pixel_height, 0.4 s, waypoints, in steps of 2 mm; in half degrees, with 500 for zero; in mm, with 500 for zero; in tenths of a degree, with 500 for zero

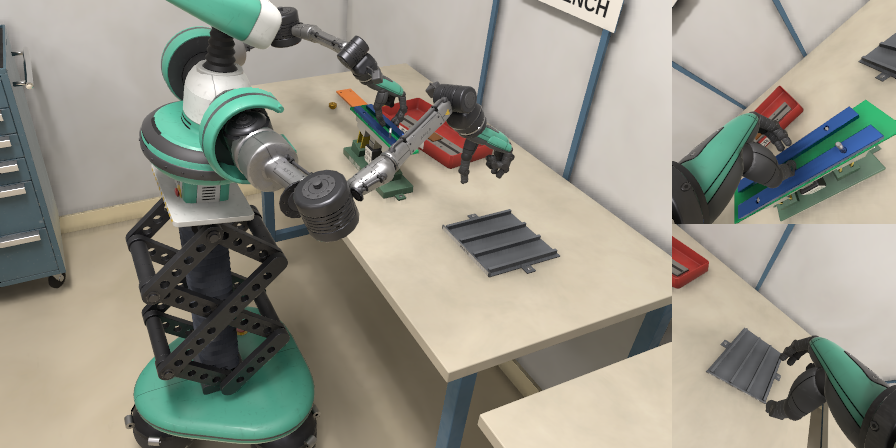R 325 676 1135, 1 100 0, 92 -1 40, 66, tips 15 6 124, 24 87 126, 6 87 126, -10 40 66, -21 39 60. L 158 738 1501, 0 100 0, -92 0 -38, 22, tips 16 -29 124, 23 -67 125, 7 -66 125, -10 -43 56, -22 -41 51. Base. Camera 1750, 1 58 81, 100 -2 0

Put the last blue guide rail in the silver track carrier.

R480173537500500500501t500499500i500500500m500500500r500500499l500500500 L388120506500500500504t499504501i500499500m500499500r500502504l500501503 B500500500
